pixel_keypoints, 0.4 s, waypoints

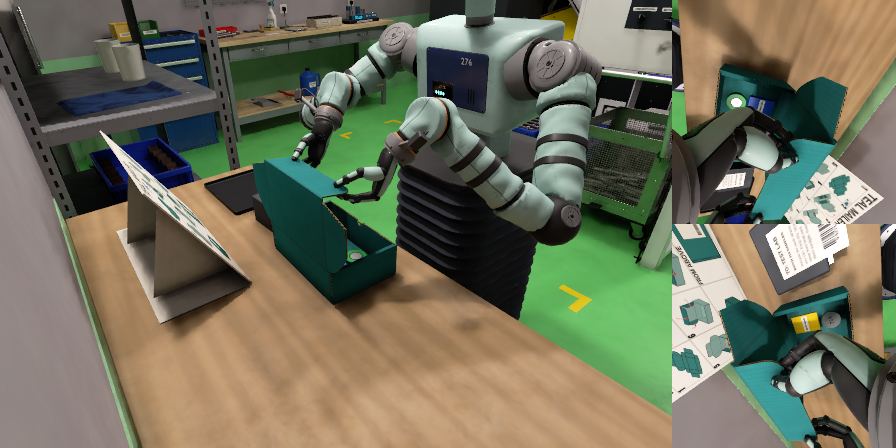R -85 -131 871, -53 51 -68, 10 83 54, 1, tips 11 31 104, 16 44 106, 1 46 105. L 8 -62 752, -98 18 -9, -10 -83 -54, 2, tips 11 -29 104, 21 -43 105, 4 -44 106. Base. Camera 1355, -4 -85 -52

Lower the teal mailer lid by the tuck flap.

R497349525463367529471398542t502482500i501517500m501515500 L593412482529421467531453498t501516500i500483501m501484499 B500500500
